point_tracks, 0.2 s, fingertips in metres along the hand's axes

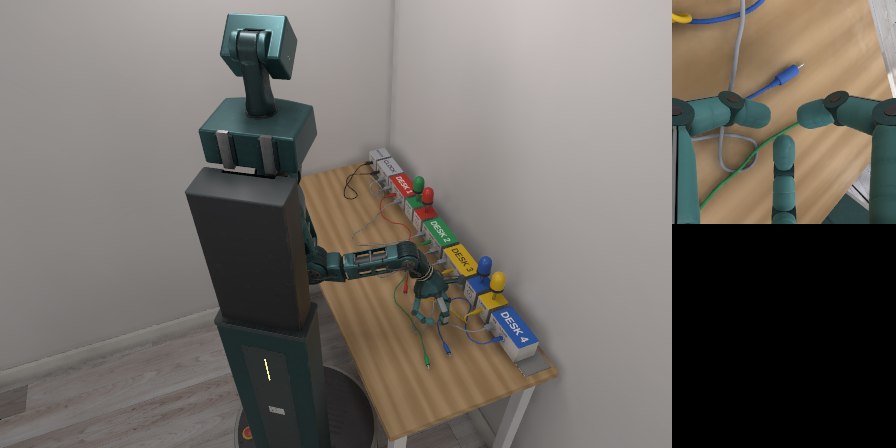R 300 289 1485, 25 96 15, -68 28 -67, 24, tips 0 -21 136, 17 10 136, -17 10 137. Base. Camera 1287, -4 -74 -67
0: (428.9, 283.5, 1.467)
1: (442.0, 319.1, 1.500)
2: (433.8, 325.3, 1.470)
3 thumb: (0.000, -0.021, 0.136)
4 index: (0.017, 0.010, 0.136)
5 middle: (-0.017, 0.010, 0.137)
base: (0.000, 0.000, 0.000)

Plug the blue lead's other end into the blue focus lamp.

0: (430.4, 284.7, 1.468)
1: (441.4, 321.7, 1.498)
2: (432.0, 327.0, 1.470)
5 middle: (-0.017, 0.010, 0.136)
base: (0.000, 0.000, 0.001)
